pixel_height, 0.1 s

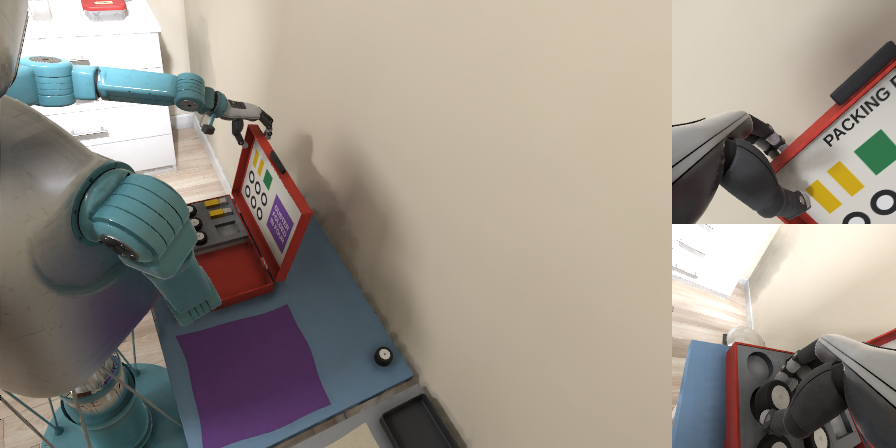R -327 918 804, 0 100 0, 22 0 98, 36, tips 15 21 124, 21 71 126, 4 71 125. L -105 721 969, 27 95 15, -84 31 -44, 50, tips 15 -14 124, 21 -79 125, 4 -80 125. Base. Camera 986, 12 72 68, 99 -16 0

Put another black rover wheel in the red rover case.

R164223066500500500485t500507499i500495499m500498499 L255138265500500500501t500499500i500500500m500500500 B500500500
